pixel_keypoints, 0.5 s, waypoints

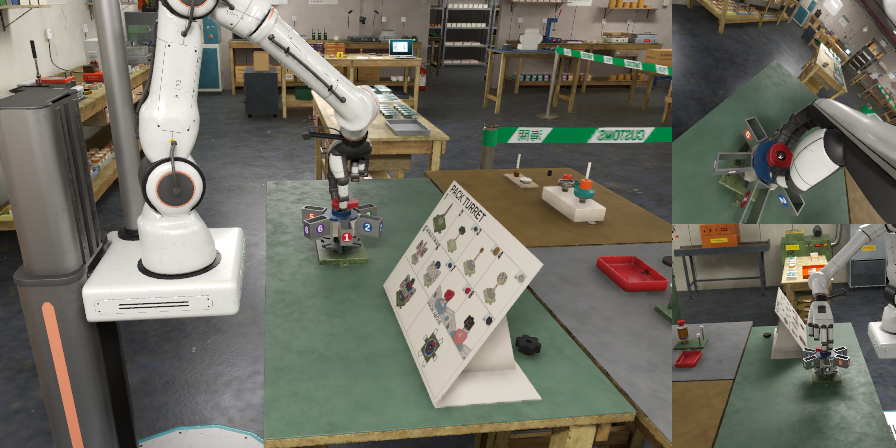R 13 -65 1397, 2 92 39, -12 -38 92, 43, tips 21 33 177, 34 97 178, 9 98 178, -15 61 80, -31 60 72. Base. Camera 1489, 1 -92 -38

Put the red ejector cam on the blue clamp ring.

R503397501505471499502457504t500499500i500501500m500501500r500500500l501500500 B499501500
